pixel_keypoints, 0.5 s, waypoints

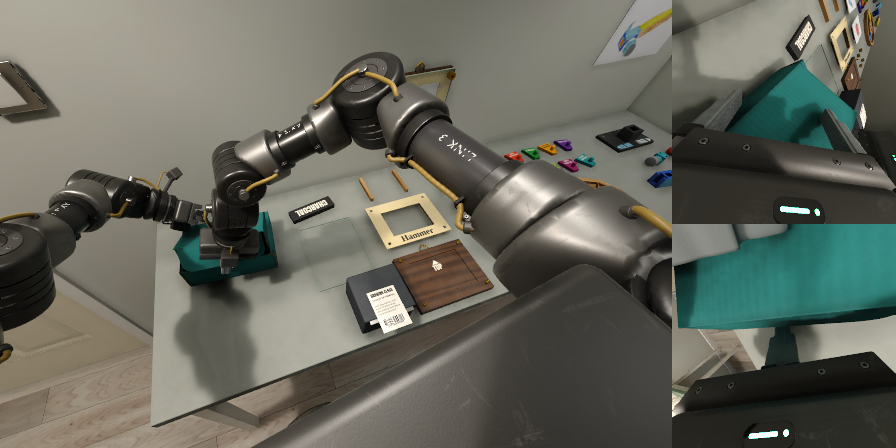R -251 100 666, -34 61 71, 91 3 41, 0. L -285 -7 745, 75 22 62, 63 6 -78, 110. Base. Head -26 52. Camera 669, 0 -62 -78

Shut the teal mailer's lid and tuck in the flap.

R419528460398571456411571463 L337490506394521511382495501 B500500500
